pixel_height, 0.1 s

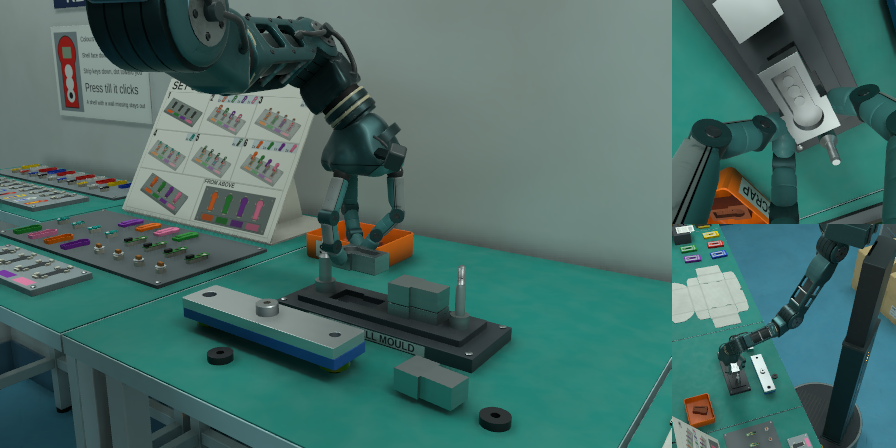R 31 228 765, 0 100 -3, -99 1 16, 19, tips 0 -5 150, 37 22 152, -5 3 152. Base. Camera 313, 0 25 97, 100 0 0

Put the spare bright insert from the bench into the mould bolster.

R359268055500497501521t500533471i449470466m541476449
